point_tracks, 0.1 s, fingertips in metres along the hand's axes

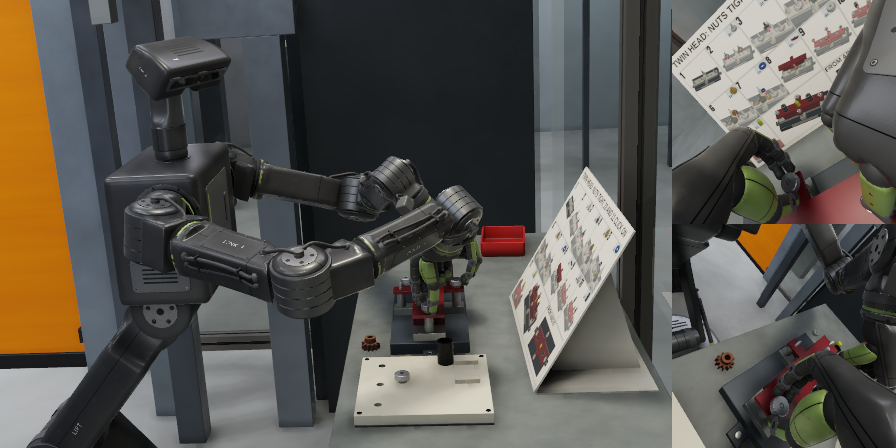R 162 140 1675, 7 95 29, -29 -26 92, 20, tips 16 29 125, 24 63 126, 6 64 125, -10 40 66, -21 39 60. L 225 100 1786, 9 96 27, -99 7 7, 20, tips 14 -28 125, 24 -63 126, 7 -63 125, -10 -40 66, -21 -39 59. Base. Camera 703, -7 -96 -28
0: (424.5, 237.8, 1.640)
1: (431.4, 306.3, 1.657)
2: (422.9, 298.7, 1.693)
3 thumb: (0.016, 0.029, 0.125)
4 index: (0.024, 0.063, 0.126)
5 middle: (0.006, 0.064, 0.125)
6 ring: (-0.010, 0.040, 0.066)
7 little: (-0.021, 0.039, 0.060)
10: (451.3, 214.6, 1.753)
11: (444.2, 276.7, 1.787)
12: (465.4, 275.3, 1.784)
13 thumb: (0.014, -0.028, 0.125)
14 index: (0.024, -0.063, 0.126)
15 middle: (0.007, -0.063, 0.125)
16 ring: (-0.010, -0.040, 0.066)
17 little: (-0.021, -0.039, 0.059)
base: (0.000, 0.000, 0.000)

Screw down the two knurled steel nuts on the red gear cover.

0: (424.5, 238.0, 1.640)
1: (431.1, 306.3, 1.658)
2: (424.0, 299.4, 1.691)
3 thumb: (0.016, 0.034, 0.124)
4 index: (0.023, 0.061, 0.125)
5 middle: (0.006, 0.062, 0.125)
6 ring: (-0.010, 0.040, 0.065)
10: (451.5, 214.9, 1.753)
11: (448.1, 276.5, 1.787)
12: (461.1, 275.8, 1.785)
13 thumb: (0.016, -0.037, 0.122)
14 index: (0.023, -0.060, 0.124)
15 middle: (0.007, -0.061, 0.125)
16 ring: (-0.010, -0.040, 0.065)
